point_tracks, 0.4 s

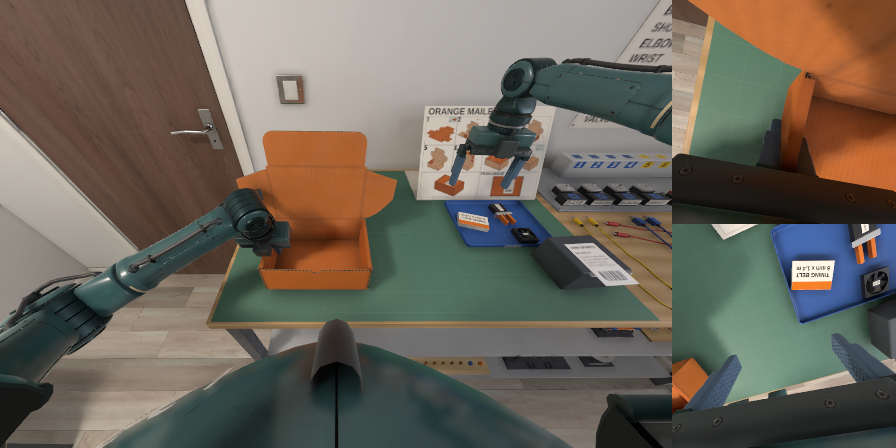R 345 -103 539, 0 76 65, 99 7 -8, 110. L -160 65 584, -1 43 90, 100 0 1, 9. Base. Head 0 45. Camera 1355, 0 -71 -71
0: (502.8, 128.7, 0.461)
1: (450.4, 178.7, 0.544)
2: (506.9, 181.9, 0.533)
10: (260.5, 229.5, 0.476)
11: (279.4, 248.1, 0.584)
12: (268.2, 248.1, 0.584)
base: (0.000, 0.000, 0.000)
head: (0.001, 0.785)

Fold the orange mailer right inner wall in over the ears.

0: (503.1, 128.9, 0.461)
1: (450.6, 178.9, 0.544)
2: (507.2, 182.1, 0.533)
10: (260.2, 229.5, 0.475)
11: (277.6, 248.1, 0.584)
12: (269.9, 248.1, 0.584)
base: (0.000, -0.003, 0.001)
